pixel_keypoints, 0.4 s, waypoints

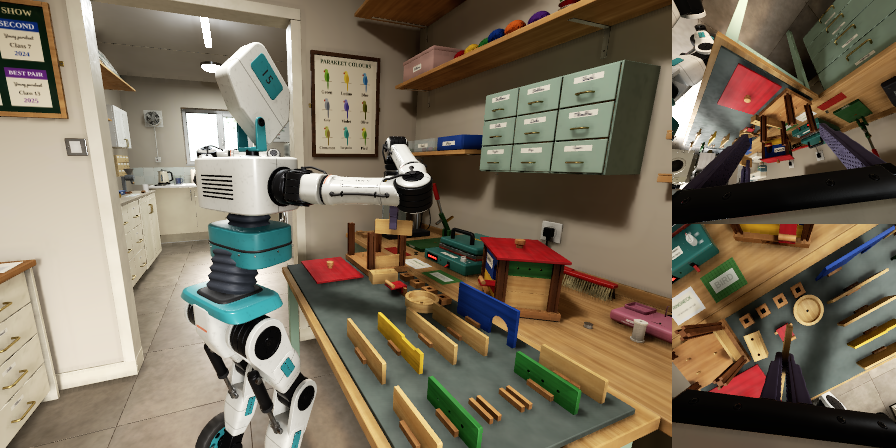R 194 5 1012, 0 98 19, -32 18 -93, 8. L -131 -139 1419, 67 73 -16, 42 -18 89, 128. Base. Camera 1240, 0 -98 -20

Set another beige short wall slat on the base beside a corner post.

R543434636543480628543482639 L455428500479453500463457500 B500500500
